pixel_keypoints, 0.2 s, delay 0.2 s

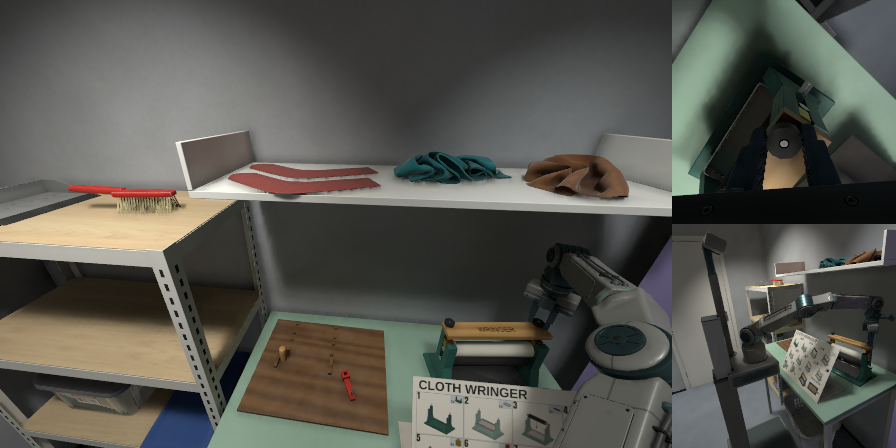R 607 292 734, 1 91 42, 63 32 -71, 28. Base. Camera 808, 0 -91 -42

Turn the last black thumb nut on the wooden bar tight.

R715596499697637500704651499 B500500500
